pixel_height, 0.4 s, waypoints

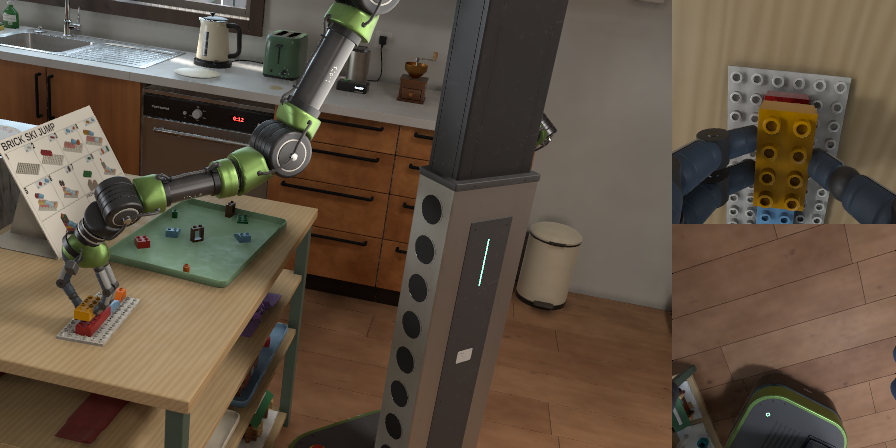R 609 715 2170, 3 100 7, 92 0 -39, 126, tips 0 -75 146, 12 74 147, -12 74 147. L -407 752 1290, 4 100 0, -99 4 13, 25, tips 0 21 144, 12 -21 146, -12 -21 146. Base. Camera 814, 4 38 93, 99 -12 0

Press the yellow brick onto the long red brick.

R502191099 L088305058500500500485t500474488i500525489m500525489 B500500500
